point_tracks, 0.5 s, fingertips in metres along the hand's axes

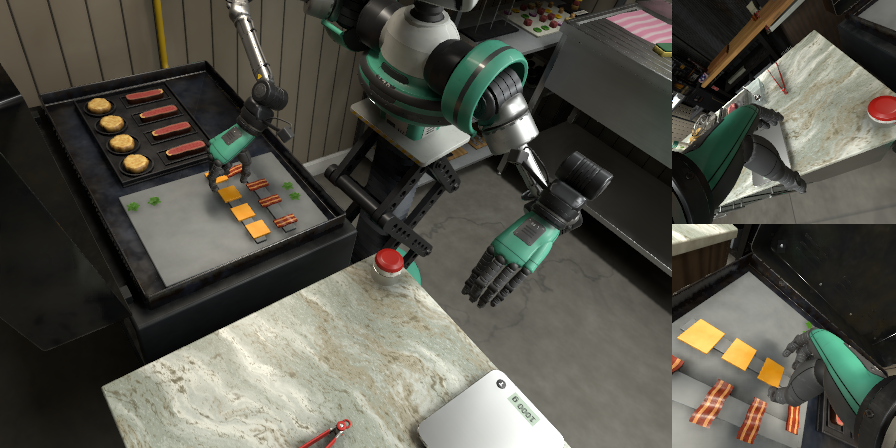R -243 -94 1142, -14 68 72, -82 33 -48, 36, tips 15 11 125, 15 81 125, 6 43 75, -9 40 66, -21 39 60. L 269 90 873, -14 68 72, 76 -40 52, 96, tips 15 12 123, 21 -106 124, 4 -106 125, -13 -107 122, -28 -104 102. Base. Camera 848, 14 -68 -72
0: (227.5, 139.5, 1.056)
1: (239.2, 178.3, 1.155)
2: (216.6, 185.5, 1.128)
3 thumb: (0.015, 0.011, 0.125)
4 index: (0.015, 0.081, 0.125)
5 middle: (0.006, 0.043, 0.075)
6 ring: (-0.009, 0.040, 0.066)
7 little: (-0.021, 0.039, 0.060)
10: (517.2, 228.2, 0.787)
11: (508.9, 259.9, 0.903)
12: (469.1, 290.2, 0.843)
13 thumb: (0.015, 0.012, 0.123)
14 index: (0.021, -0.106, 0.124)
15 middle: (0.004, -0.106, 0.125)
16 ring: (-0.013, -0.107, 0.122)
17 little: (-0.028, -0.104, 0.102)
base: (0.000, 0.000, 0.000)

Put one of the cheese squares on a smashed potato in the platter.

0: (226.9, 145.4, 1.065)
1: (238.9, 183.4, 1.164)
2: (216.4, 190.7, 1.138)
3 thumb: (0.015, 0.012, 0.125)
7 little: (-0.021, 0.039, 0.059)
10: (517.4, 228.4, 0.787)
11: (509.0, 260.2, 0.903)
12: (469.2, 290.4, 0.843)
